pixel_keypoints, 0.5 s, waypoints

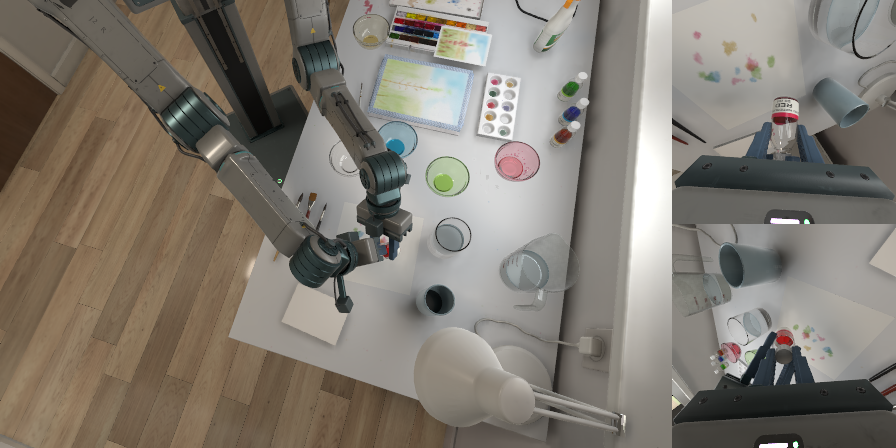R 86 61 739, 58 -1 81, -79 26 56, 23. L 111 58 770, 11 74 67, 75 38 -54, 36. Camera 887, -6 -27 -96

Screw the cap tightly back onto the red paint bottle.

R508549501542552509534531493 L546476500555542502538529497
